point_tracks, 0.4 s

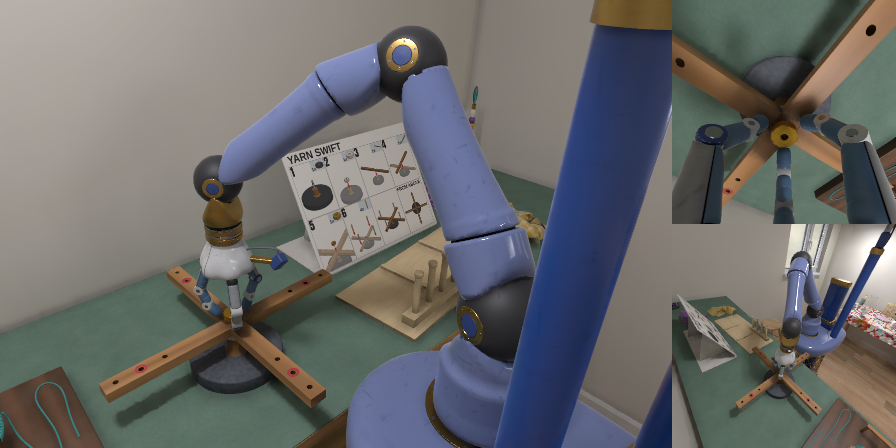R -182 154 857, -1 88 47, -64 35 -68, 42, tips 0 -29 147, 26 15 146, -25 14 146. Base. Camera 1471, 1 -88 -47
0: (225.5, 252.2, 0.801)
1: (245.2, 302.1, 0.879)
2: (217.5, 318.9, 0.836)
3: (0.000, -0.029, 0.147)
4: (0.026, 0.015, 0.146)
5: (-0.025, 0.014, 0.146)
base: (0.000, 0.000, 0.000)

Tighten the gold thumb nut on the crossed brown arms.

0: (225.6, 253.0, 0.803)
1: (231.6, 300.7, 0.885)
2: (231.6, 322.4, 0.831)
4: (0.025, 0.015, 0.146)
5: (-0.026, 0.015, 0.146)
